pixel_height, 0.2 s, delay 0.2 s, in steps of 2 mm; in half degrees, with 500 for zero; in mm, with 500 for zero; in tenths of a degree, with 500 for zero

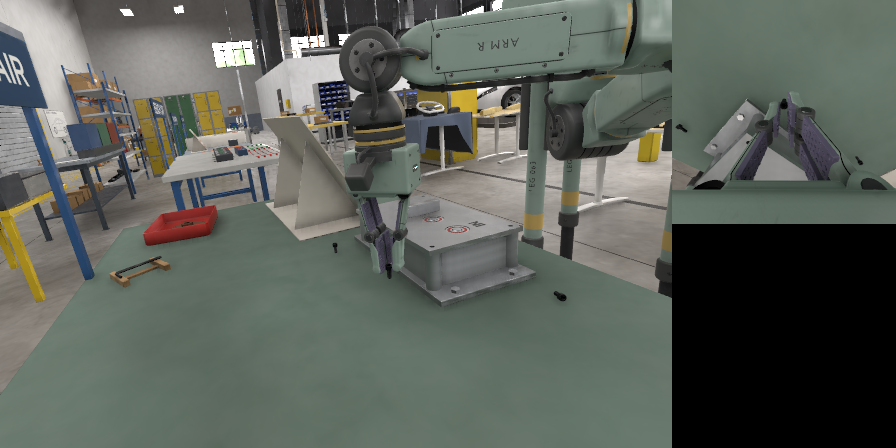R 48 205 469, 0 100 0, -89 0 46, 9. Base. Camera 1139, -4 30 95, 99 12 0

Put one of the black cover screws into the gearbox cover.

R400208498500428500491 B500500500
